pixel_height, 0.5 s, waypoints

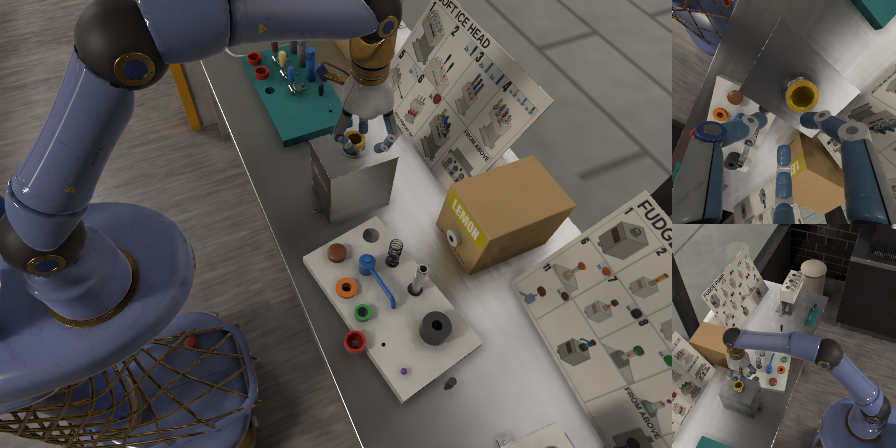R 61 614 575, 1 100 0, 87 -1 50, 43, tips 0 -30 146, 26 15 146, -25 15 146. Camera 847, 1 84 54, 100 -1 0

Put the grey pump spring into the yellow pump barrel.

R397234129501502500501t500500500i500500500m500500500
